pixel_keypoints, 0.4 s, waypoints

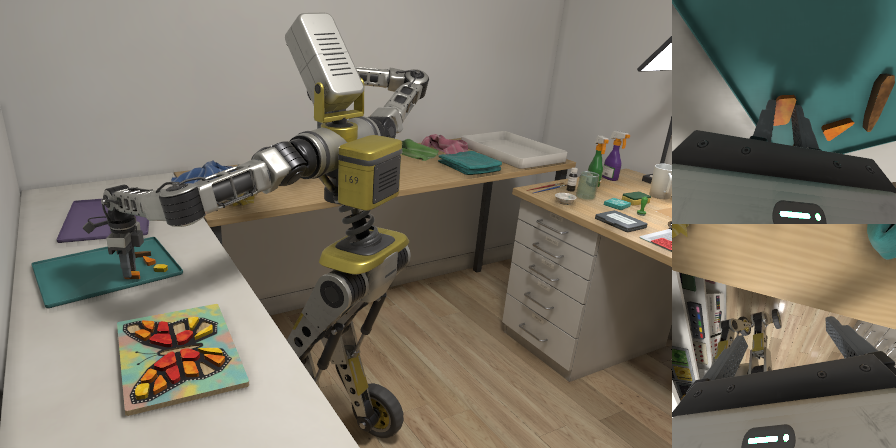R -16 -328 2021, -1 92 39, 60 -31 74, 110. L -561 125 1526, -1 92 40, 4 -40 92, 24. Base. Camera 750, 1 -92 -39

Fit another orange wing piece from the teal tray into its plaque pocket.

R495313500 L289494483298550481292559486 B500500500
